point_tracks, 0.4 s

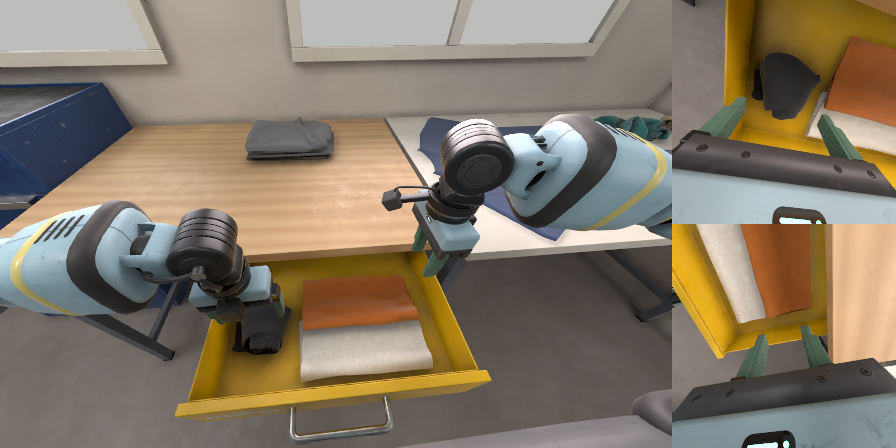R 166 64 423, -1 70 71, -11 -71 70, 46. L -163 171 430, 0 69 72, 99 -9 9, 101. Base. Head -6 46. Camera 1207, 0 -70 -72
0: (445.8, 209.6, 0.337)
1: (430.0, 272.1, 0.399)
2: (416.4, 243.3, 0.446)
10: (229.0, 280.3, 0.344)
11: (282.0, 308.3, 0.436)
12: (217.6, 316.1, 0.425)
base: (0.000, 0.000, 0.000)
head: (-0.101, 0.797)

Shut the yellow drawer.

0: (445.7, 209.5, 0.337)
1: (429.9, 272.0, 0.400)
2: (416.4, 243.3, 0.446)
10: (212.5, 262.8, 0.305)
11: (272.2, 294.9, 0.400)
12: (205.2, 308.7, 0.382)
head: (-0.100, 0.795)
